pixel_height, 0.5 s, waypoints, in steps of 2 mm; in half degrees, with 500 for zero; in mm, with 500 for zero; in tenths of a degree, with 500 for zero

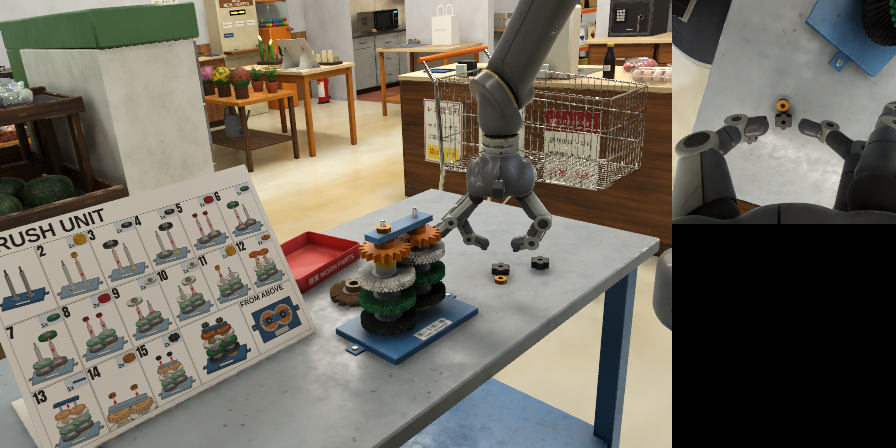R 256 436 972, 0 100 -1, -94 0 34, 36, tips 0 -31 158, 30 125 157, 0 28 160, -30 123 159. Base. Camera 1306, -3 35 94, 100 9 0

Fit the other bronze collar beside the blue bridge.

R499280401501499500499t500499501i500499500m500500500r500503497 B500500500
